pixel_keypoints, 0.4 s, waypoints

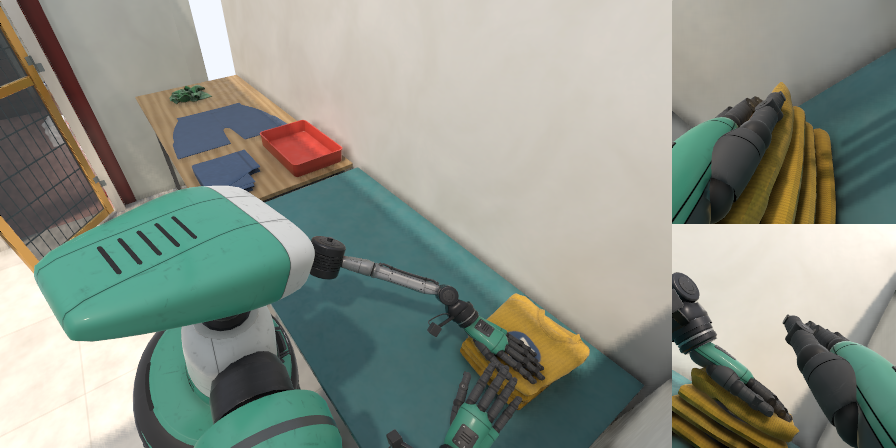R 302 382 770, 54 -1 84, 40 -88 -27, 30, tips 55 104 74, 27 144 97, 4 153 102, -18 144 98, -40 124 84. L 406 368 912, 32 87 38, -66 -8 75, 30, tips 55 -104 75, 27 -143 97, 4 -153 102, -18 -144 97, -40 -123 85. Base. Camera 1717, -2 -75 -66

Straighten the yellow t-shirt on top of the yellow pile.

R624803500631777501645747499i500500500m500500500r500499500l500501499 L648664510647712506663722513t500500500i500501500m500500500r500500500 B500500500
